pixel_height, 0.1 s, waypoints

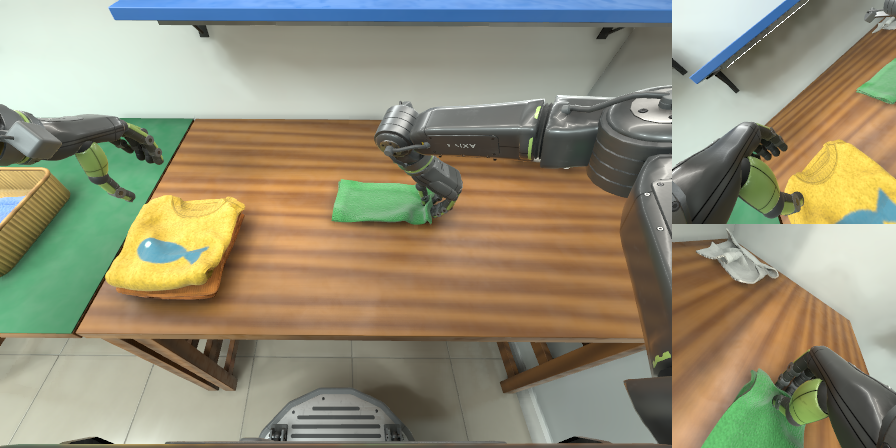R 212 469 437, 1 100 9, 99 0 -11, 2, tips 15 36 124, 22 53 125, 2 53 126, -13 48 122, -28 49 109. L -313 313 349, 11 98 15, -25 17 -95, 61, tips 15 -9 124, 21 -84 125, 4 -84 125, -13 -85 122, -27 -87 109. Base. Head 0 52. Camera 488, 0 78 62, 100 0 0

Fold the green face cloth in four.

R429200021499498500498t505541478i497476489m503484493r500499500l500500500 L140174175500500500501t500500500i500500499m500499500l500500500 B500500500 E501500
